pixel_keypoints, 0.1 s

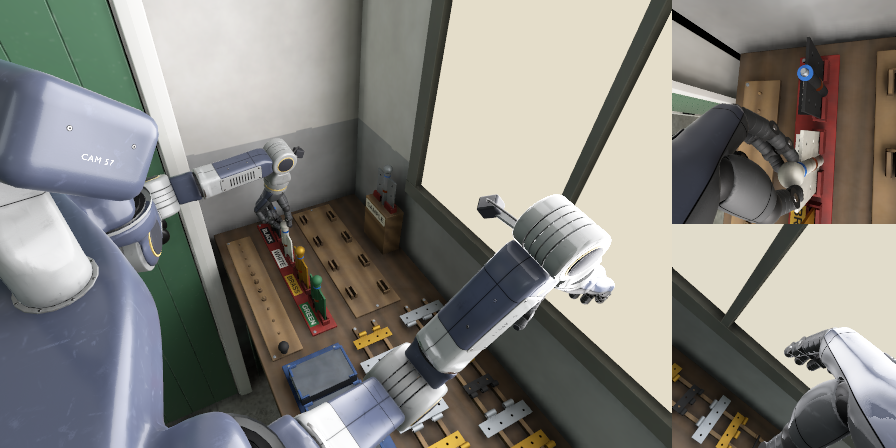R 314 120 607, 0 75 66, 83 -36 42, 96, tips 15 -12 123, 21 106 124, 4 106 125, -13 107 122, -28 104 102. L -149 -2 1155, 36 81 47, 82 -3 -57, 19, tips 14 -29 124, 25 -63 126, 6 -62 125, -10 -40 63, -21 -40 56. Base. Camera 1749, 0 -75 -66

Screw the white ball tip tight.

R738532500t500500500 L433440510449498503445496499t502483495i498508497m500505498r500500498l500500498 B500500500
